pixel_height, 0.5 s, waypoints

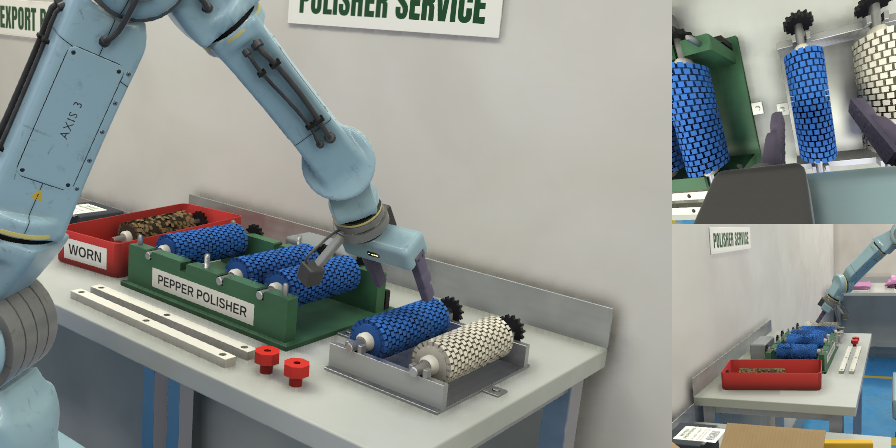R 83 309 1071, 35 83 42, 77 0 -64, 65. Camera 404, 2 22 98, 100 -7 0

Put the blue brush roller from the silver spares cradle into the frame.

R380323032500499500500
